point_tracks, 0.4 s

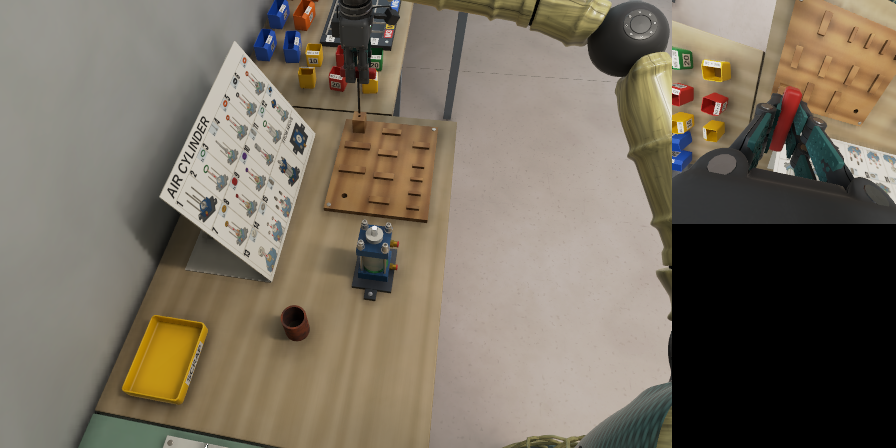R 49 -335 1115, 7 56 82, -19 82 -54, 17. Base. Camera 921, -7 -56 -83
0: (355.4, 22.0, 1.016)
1: (358.7, 65.1, 1.125)
2: (355.9, 76.1, 1.105)
base: (0.000, 0.000, 0.000)

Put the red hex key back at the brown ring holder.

0: (355.6, 23.4, 1.019)
1: (358.2, 68.7, 1.123)
2: (356.7, 74.7, 1.112)
